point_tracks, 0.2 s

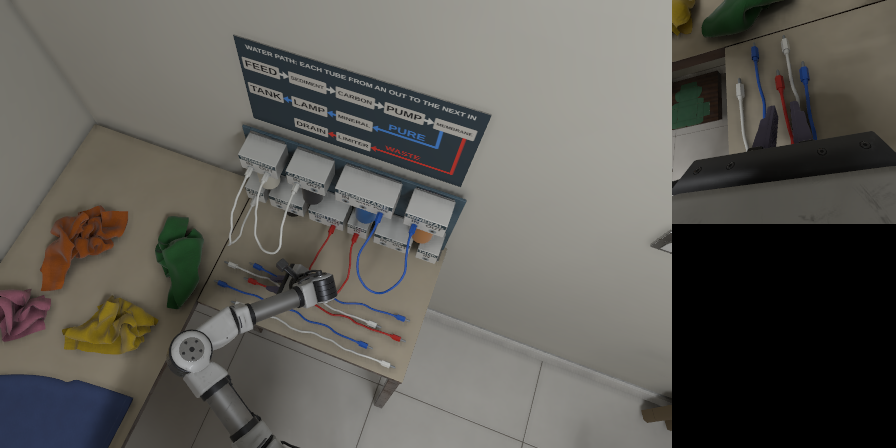R -179 171 1549, -65 4 76, 38 -85 37, 19. Base. Camera 1535, -1 -40 -91
0: (297.3, 285.0, 1.458)
1: (269.1, 289.4, 1.541)
2: (274.9, 277.1, 1.556)
base: (0.000, 0.000, 0.000)

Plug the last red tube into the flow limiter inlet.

0: (294.8, 284.4, 1.462)
1: (266.9, 288.8, 1.546)
2: (272.7, 276.6, 1.561)
